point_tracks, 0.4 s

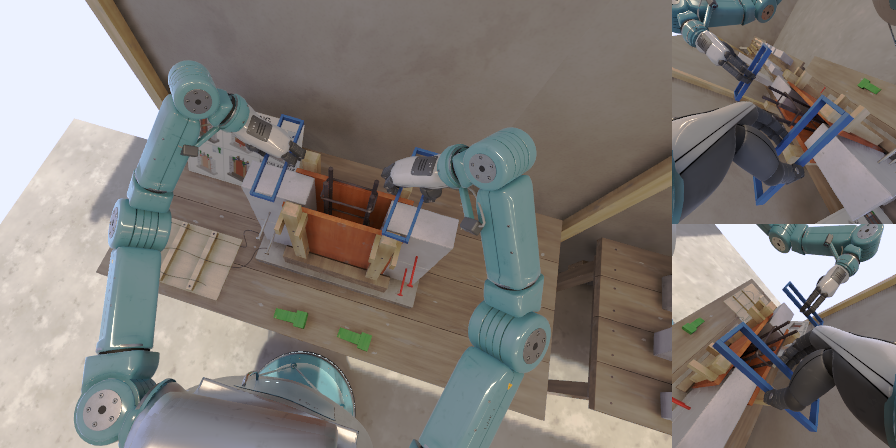R 140 -58 682, 14 25 96, -92 -33 22, 45, tips 14 15 124, 20 74 125, 4 75 125. L -121 -139 743, 1 12 99, -96 -29 5, 45, tips 15 -17 124, 21 -76 126, 4 -77 125. Base. Camera 1203, 2 -36 -93
0: (413.6, 167.0, 0.566)
1: (425.7, 197.5, 0.675)
2: (392.9, 186.9, 0.689)
3: (0.014, 0.015, 0.124)
4: (0.020, 0.074, 0.125)
5: (0.004, 0.075, 0.125)
10: (264.1, 134.4, 0.623)
11: (261.4, 151.0, 0.744)
12: (291.1, 159.7, 0.741)
13: (0.015, -0.017, 0.124)
14: (0.021, -0.076, 0.126)
15: (0.004, -0.077, 0.125)
base: (0.000, 0.000, 0.000)

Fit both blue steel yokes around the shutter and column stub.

0: (410.3, 179.7, 0.629)
1: (411.3, 205.6, 0.742)
2: (387.9, 199.5, 0.747)
3: (0.017, 0.053, 0.112)
4: (0.020, 0.048, 0.117)
5: (0.004, 0.062, 0.121)
10: (289.7, 154.2, 0.647)
11: (286.8, 170.5, 0.767)
12: (309.0, 177.2, 0.764)
13: (0.017, -0.055, 0.112)
14: (0.020, -0.051, 0.119)
15: (0.004, -0.064, 0.122)
